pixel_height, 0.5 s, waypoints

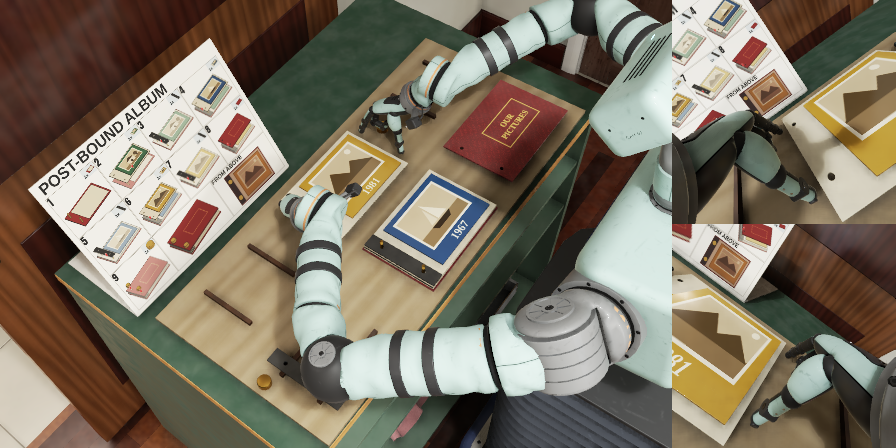R 14 1196 1024, -14 97 -20, -80 0 60, 57, tips 13 -8 104, 13 87 104, 6 36 62. L -133 1196 831, 15 97 19, 79 0 -61, 57, tips 13 8 104, 13 -87 105, 5 -37 62. Base. Camera 1226, -5 82 57, 100 6 0

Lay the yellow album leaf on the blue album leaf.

R380142021500500500500t500500500i500501500m500500500 L306223020500500500500t500500500i500500500m500500500 B500500500
